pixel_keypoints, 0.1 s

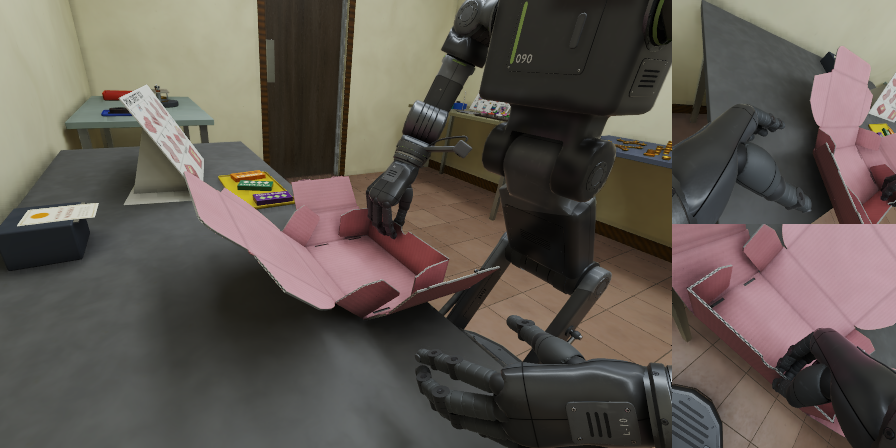R 119 13 698, 10 85 51, -79 38 -48, 0, tips 16 41 124, 22 54 125, 5 52 125, -13 48 121, -28 50 109. L 141 124 348, -24 -6 97, 93 -30 22, 96, tips 15 10 123, 20 -100 126, 4 -105 125, -12 -105 122, -28 -100 105. Base. Camera 1143, 5 -90 -43

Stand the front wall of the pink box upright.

R552433489559506496552513498t503537478i497480490m500488493r501496498l500500500 L722799533661649519573732518t500500501i500496498m500500501r500500500l499497498 B500500500
